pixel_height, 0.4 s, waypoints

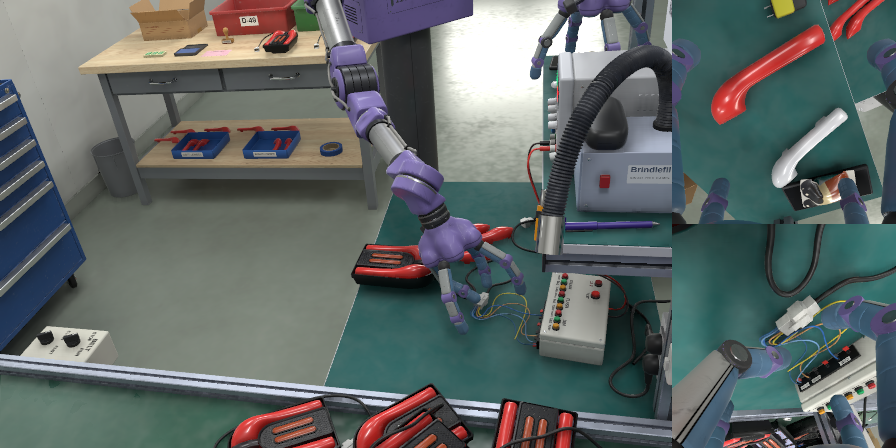R 171 880 1061, 37 89 -26, 82 -44 -37, 77, tips 0 -3 174, 61 0 179, 0 93 179, -103 0 179. L 446 503 1292, 0 100 0, -100 0 -6, 195, tips 0 110 179, 110 0 179, 0 -110 179, -110 0 179. Camera 926, -7 53 84, 99 13 0

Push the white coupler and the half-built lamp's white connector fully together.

R476300035499498496504t500495503i500500500m500499500r474500490
